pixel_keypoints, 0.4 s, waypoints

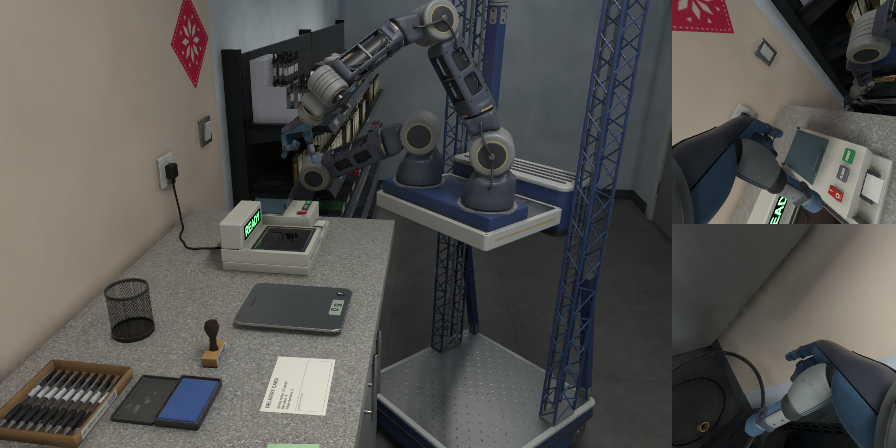R -251 260 2077, 1 93 38, -99 7 -13, 60, tips 13 -10 103, 13 89 104, 6 36 62, -9 34 56. L -97 -173 1458, 2 93 37, 83 20 -53, 60, tips 12 10 103, 12 -87 104, 5 -36 62, -9 -34 56. Camera 1522, -1 -93 -37

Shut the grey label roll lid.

done
